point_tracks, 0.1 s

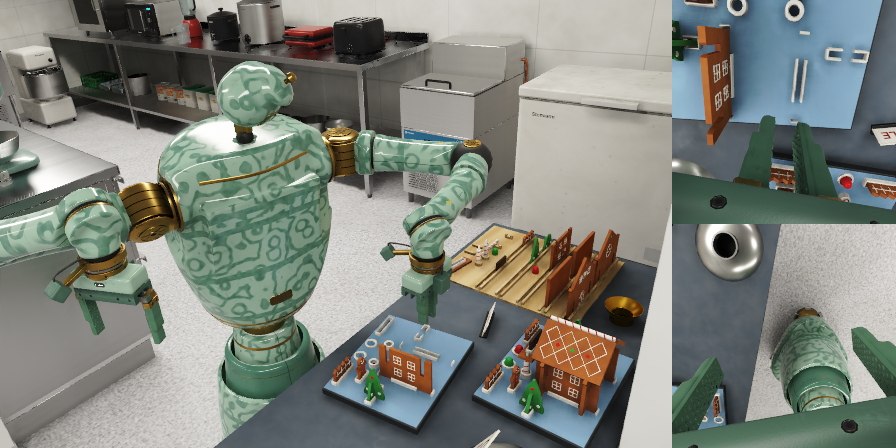R -344 175 912, 9 88 47, -95 -6 30, 110. L 189 187 1146, 8 87 49, 67 -41 61, 17. Base. Camera 871, -9 -88 -47
0: (106.0, 268.0, 0.856)
1: (160.2, 334.1, 0.892)
2: (94.0, 324.7, 0.931)
10: (426.0, 265.1, 1.087)
11: (431.1, 308.5, 1.157)
12: (420.9, 317.6, 1.134)
base: (0.000, 0.000, 0.000)

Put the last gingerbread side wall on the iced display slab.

0: (106.1, 267.7, 0.856)
1: (160.2, 333.9, 0.893)
2: (94.1, 324.4, 0.931)
10: (442.1, 254.6, 1.119)
11: (447.5, 296.0, 1.193)
12: (434.7, 304.9, 1.172)
